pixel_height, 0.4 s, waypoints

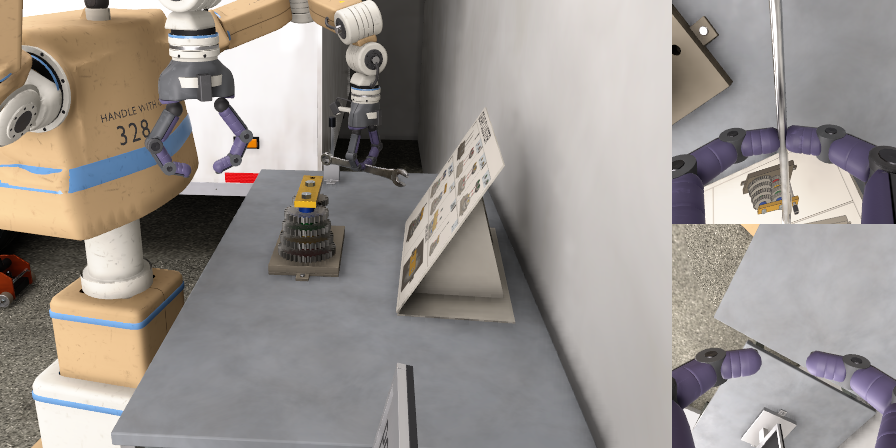R -169 271 870, 0 100 0, 90 0 44, 28, tips 0 -23 130, 0 22 131. L 62 436 1443, 0 100 0, 56 0 83, 0, tips 0 8 130, 0 -9 129. Base. Camera 562, 0 36 93, 100 -1 0

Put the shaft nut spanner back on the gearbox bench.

R202174291500500500499i500500500 L364171111500448500500t500486489i500517490
